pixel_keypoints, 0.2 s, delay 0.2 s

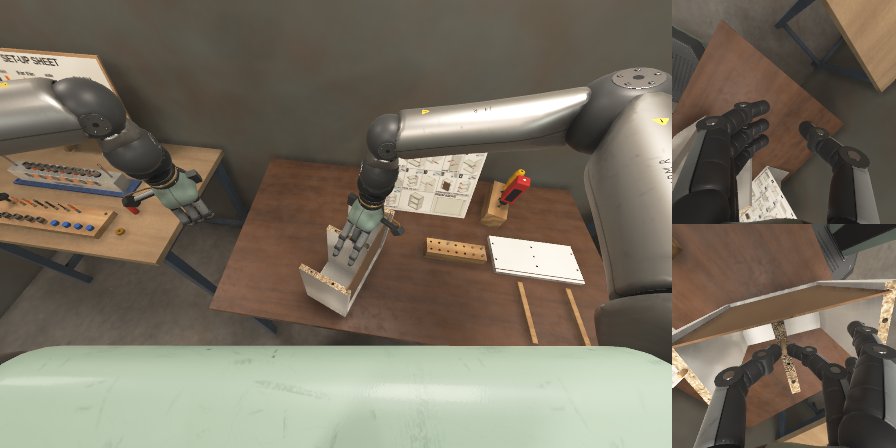R 69 36 667, -7 60 80, -62 60 -50, 3, tips 0 -11 145, 23 78 145, 0 10 147, -23 82 144. L -350 -46 620, -8 32 94, -43 -86 26, 34, tips 0 26 145, 23 -25 147, 0 -25 147, -23 -25 146. Base. Head 0 57. Camera 855, 0 -54 -84

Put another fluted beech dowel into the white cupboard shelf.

R532476502528513505521524498t500496500i500502500m500503500r500500500 L336438500359456501365487498t500500500i500500500m500501500r500500500 B500500500
